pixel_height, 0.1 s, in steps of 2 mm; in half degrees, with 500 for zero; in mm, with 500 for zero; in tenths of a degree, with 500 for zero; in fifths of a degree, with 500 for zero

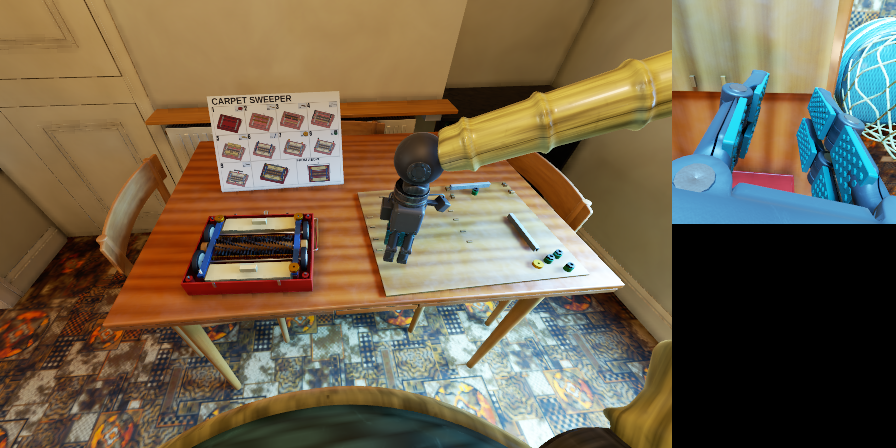R 136 485 418, -3 100 1, -16 0 -99, 38. Base. Head -8 44. Camera 1373, 0 70 71, 100 0 0

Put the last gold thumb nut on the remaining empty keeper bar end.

R418246443500496498500 B500500500
